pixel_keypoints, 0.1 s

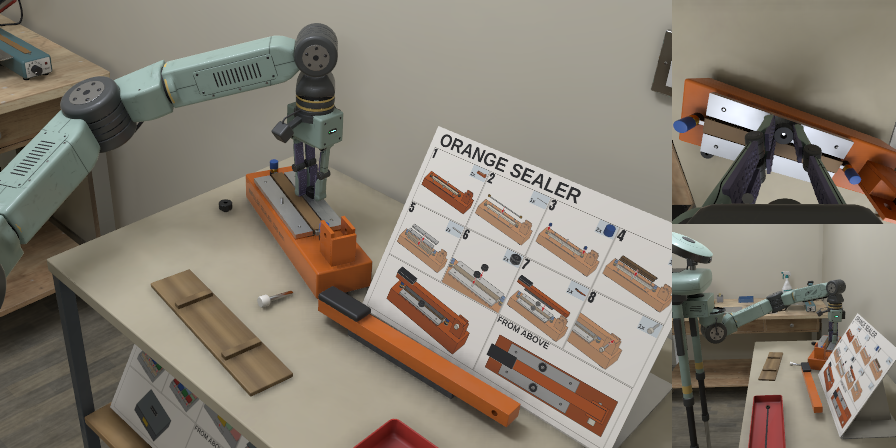R -39 -65 1418, -3 85 53, 70 40 -59, 22. Base. Camera 1630, 3 -84 -53

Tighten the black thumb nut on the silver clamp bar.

R478348500466434502487451498 B500500500
